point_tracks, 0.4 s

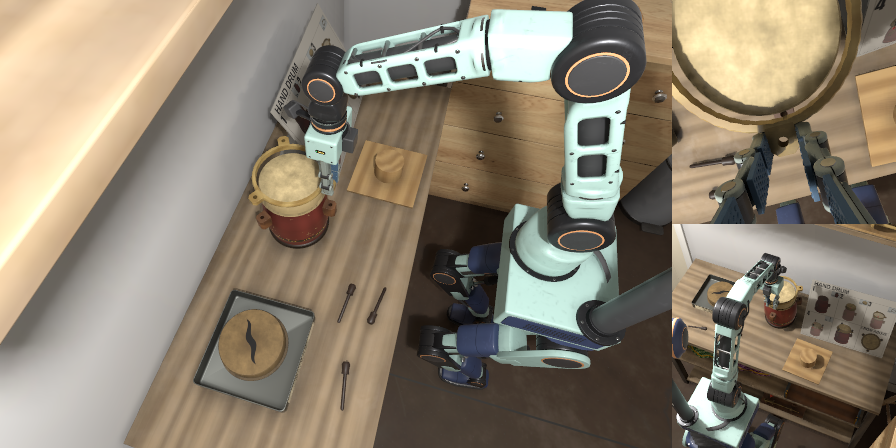R -12 -93 864, 0 48 88, 31 -83 46, 25. Base. Camera 950, -2 -48 -88
0: (328.3, 143.2, 0.759)
1: (326.0, 187.9, 0.854)
2: (332.6, 171.7, 0.874)
base: (0.000, 0.000, 0.000)

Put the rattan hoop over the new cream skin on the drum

0: (328.5, 146.4, 0.768)
1: (327.9, 185.8, 0.868)
2: (330.9, 178.5, 0.877)
